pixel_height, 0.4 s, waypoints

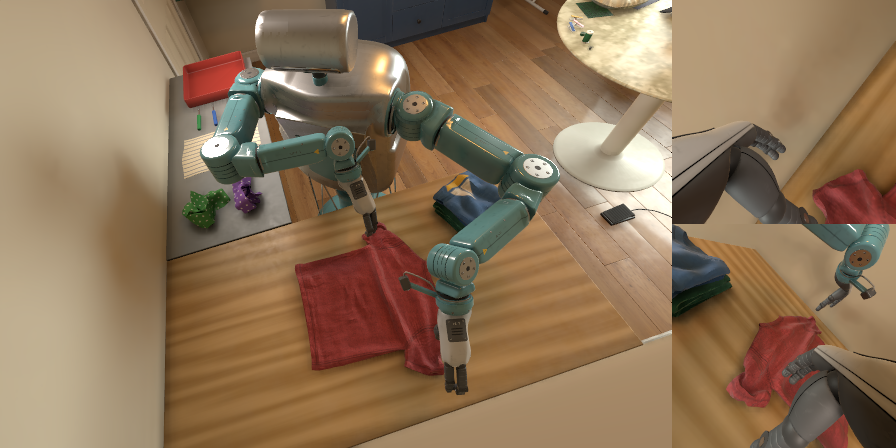R -10 727 502, -6 99 15, 37 16 -92, 87, tips 15 -5 124, 21 98 125, 4 97 126. L 141 727 128, 1 99 -14, -5 14 99, 88, tips 15 5 124, 21 -99 125, 4 -98 125. Base. Camera 818, -10 83 55, 99 12 0

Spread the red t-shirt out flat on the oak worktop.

R350225100495506499501t500500500i500500500m500501500 L446340100503496501501t500500500i500500500m500499500 B500500500
